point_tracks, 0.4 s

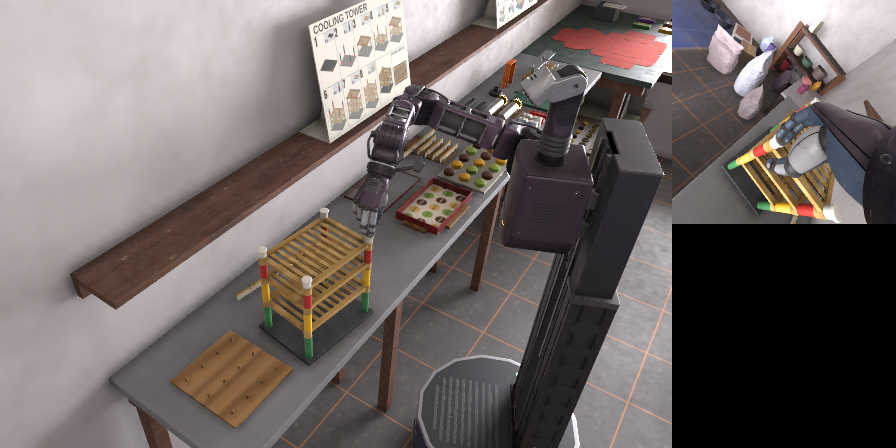R 86 5 1336, -2 80 60, -44 53 -72, 29, tips 13 18 105, 19 59 105, 5 60 104, -8 34 56, -18 33 50. Base. Camera 1090, 1 -79 -61
0: (375.9, 181.1, 1.264)
1: (376.8, 219.5, 1.354)
2: (368.4, 231.1, 1.318)
3: (0.013, 0.018, 0.105)
4: (0.019, 0.059, 0.105)
5: (0.005, 0.060, 0.104)
6: (-0.008, 0.034, 0.056)
7: (-0.018, 0.033, 0.050)
base: (0.000, 0.000, 0.000)

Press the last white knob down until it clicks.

0: (375.4, 189.7, 1.278)
1: (376.9, 226.5, 1.369)
2: (368.3, 238.7, 1.333)
3: (0.013, 0.017, 0.105)
4: (0.020, 0.061, 0.105)
5: (0.005, 0.061, 0.105)
7: (-0.017, 0.033, 0.050)
